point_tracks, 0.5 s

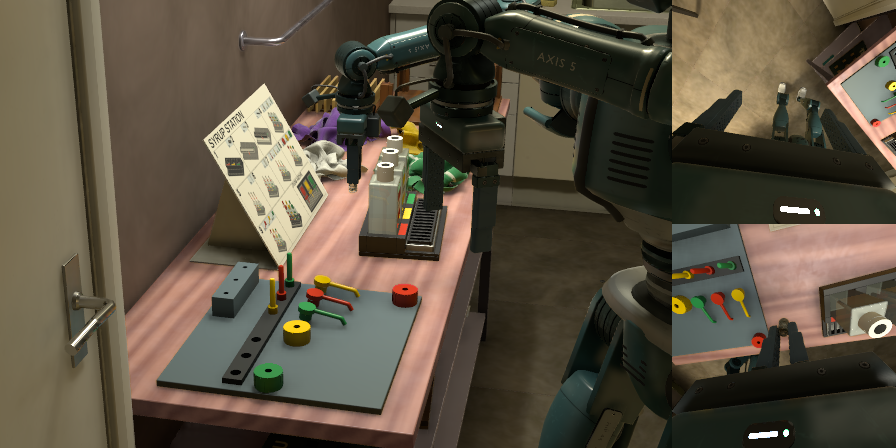R 33 -89 1968, -1 92 38, 17 -38 91, 13. L 128 -6 1166, 0 92 39, -33 -37 87, 110. Base. Camera 884, 0 -92 -39
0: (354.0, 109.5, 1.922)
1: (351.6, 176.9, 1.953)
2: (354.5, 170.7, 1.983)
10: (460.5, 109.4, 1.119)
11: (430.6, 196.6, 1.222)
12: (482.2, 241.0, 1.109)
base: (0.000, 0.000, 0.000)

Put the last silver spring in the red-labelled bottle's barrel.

0: (380.6, 82.5, 2.011)
1: (378.3, 146.7, 2.045)
2: (380.2, 142.2, 2.070)
10: (460.5, 109.6, 1.119)
11: (430.6, 196.8, 1.222)
12: (482.2, 241.2, 1.109)
